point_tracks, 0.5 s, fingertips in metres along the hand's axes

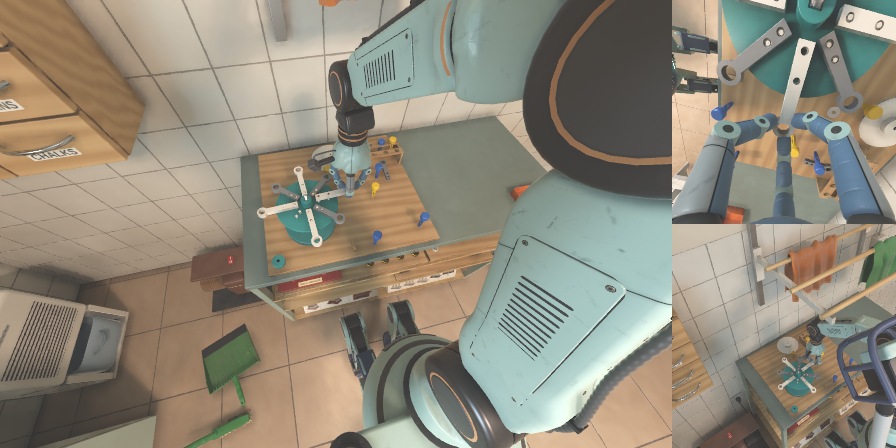R 34 -94 581, 0 55 84, 3 -84 55, 20, tips 0 -17 147, 15 9 147, -16 10 146. Base. Camera 596, 0 -50 -87
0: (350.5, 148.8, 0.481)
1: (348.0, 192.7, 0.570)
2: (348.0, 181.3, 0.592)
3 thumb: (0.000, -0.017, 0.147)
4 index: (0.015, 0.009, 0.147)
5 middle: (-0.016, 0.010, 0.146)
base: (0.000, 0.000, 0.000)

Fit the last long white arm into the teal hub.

0: (350.3, 151.1, 0.487)
1: (348.0, 192.1, 0.580)
2: (348.0, 185.0, 0.594)
3 thumb: (0.000, -0.007, 0.142)
4 index: (0.002, 0.001, 0.140)
5 middle: (-0.004, 0.003, 0.140)
